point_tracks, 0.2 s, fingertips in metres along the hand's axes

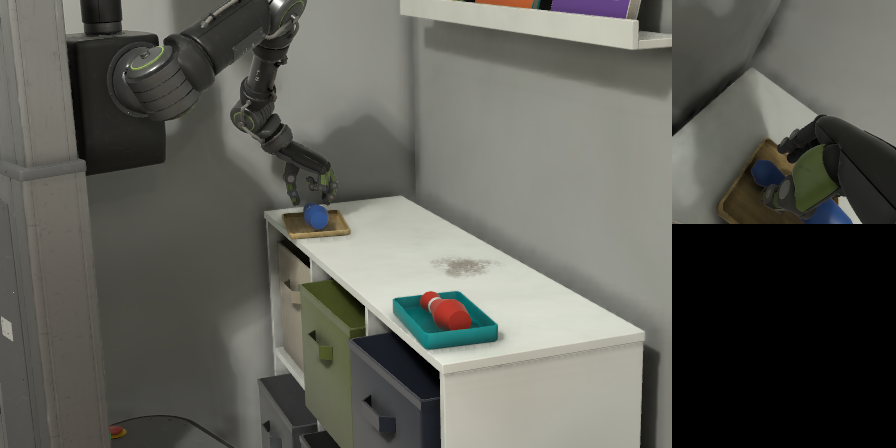R -48 -53 2187, 3 94 33, 99 -7 14, 43, tips 16 20 113, 26 79 114, 6 79 114, -12 46 64, -26 44 58. Camera 546, -4 -97 -25
0: (308.5, 136.6, 2.147)
1: (294.6, 197.2, 2.182)
2: (326.4, 194.9, 2.191)
3 thumb: (0.016, 0.020, 0.113)
4 index: (0.026, 0.079, 0.114)
5 middle: (0.006, 0.079, 0.114)
6 ring: (-0.012, 0.046, 0.064)
7 little: (-0.026, 0.044, 0.058)

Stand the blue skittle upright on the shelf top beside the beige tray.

0: (308.6, 145.5, 2.152)
1: (294.6, 205.9, 2.188)
2: (326.5, 203.6, 2.196)
4 index: (0.026, 0.080, 0.114)
7 little: (-0.026, 0.044, 0.059)
